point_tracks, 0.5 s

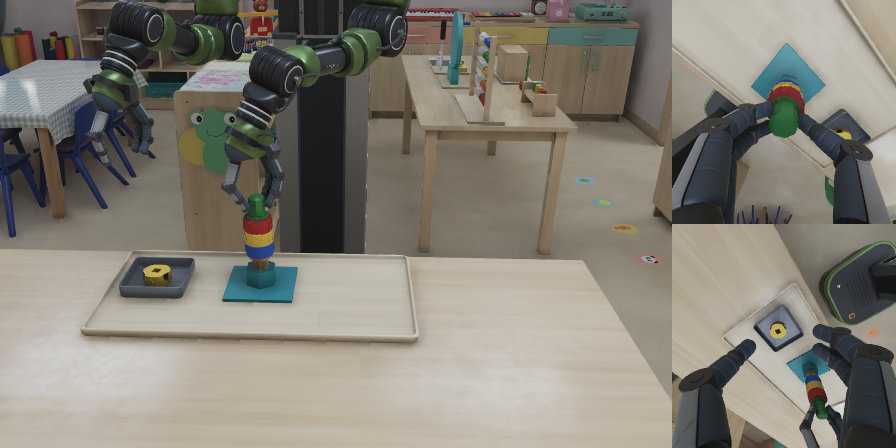R -398 -136 1285, 0 91 42, 52 -36 77, 63, tips 0 -41 146, 12 39 147, -12 39 146. L -146 -43 1253, 6 89 45, -81 30 -50, 24, tips 0 22 145, 12 -20 147, -12 -18 147. Base. Camera 671, 1 -91 -42
0: (113.9, 87.0, 1.235)
1: (105.2, 156.8, 1.253)
2: (139.0, 144.5, 1.317)
3: (0.000, -0.041, 0.146)
4: (0.012, 0.039, 0.147)
5: (-0.012, 0.039, 0.146)
10: (247.4, 137.3, 1.199)
11: (244.3, 203.1, 1.242)
12: (265.1, 196.2, 1.264)
13: (0.000, 0.022, 0.145)
14: (0.012, -0.020, 0.147)
15: (-0.012, -0.018, 0.147)
base: (0.000, 0.000, 0.000)

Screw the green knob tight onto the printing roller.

0: (113.8, 87.0, 1.235)
1: (105.2, 156.8, 1.253)
2: (139.0, 144.5, 1.317)
3: (0.000, -0.040, 0.146)
4: (0.012, 0.040, 0.147)
5: (-0.012, 0.040, 0.147)
10: (248.6, 136.0, 1.209)
11: (249.8, 198.9, 1.261)
12: (261.5, 200.6, 1.249)
13: (0.000, -0.006, 0.132)
14: (0.012, 0.004, 0.138)
15: (-0.012, 0.003, 0.138)
